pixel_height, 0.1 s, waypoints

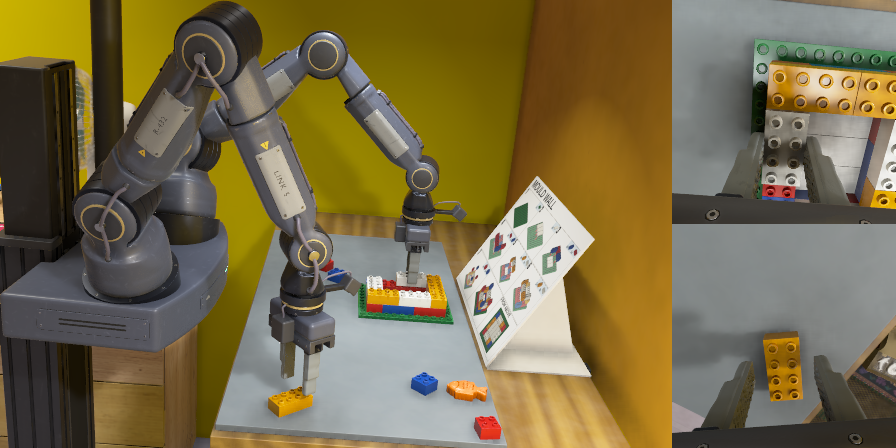R -18 605 1041, 0 100 0, 61 0 -79, 48. L 204 604 1499, 0 100 0, -2 0 -100, 31. Base. Camera 666, 2 32 95, 100 -7 0

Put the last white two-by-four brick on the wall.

R297377061 L410278052500501500487 B500500500
